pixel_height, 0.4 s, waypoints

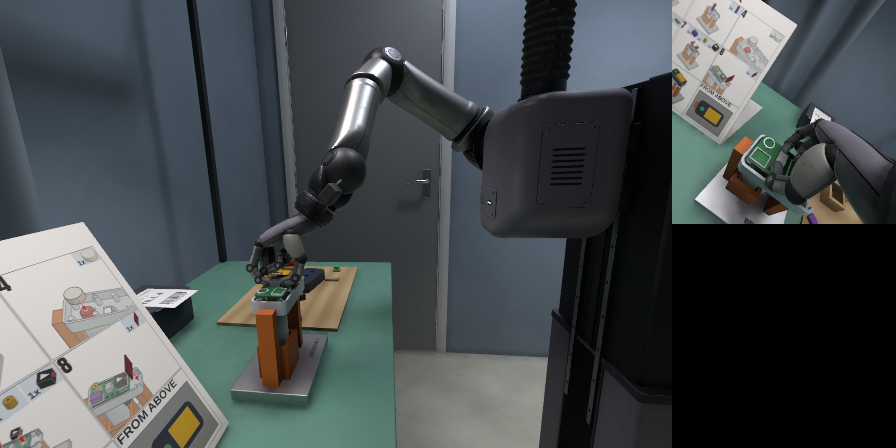R -98 187 445, -6 95 -32, -98 0 17, 6, tips 15 26 91, 16 50 92, 6 38 52, -8 36 47. Base. Camera 329, -1 21 98, 100 4 0

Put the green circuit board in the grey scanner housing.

R275288139500500500494t501504498i500496498m500500500r500500500 B500500500
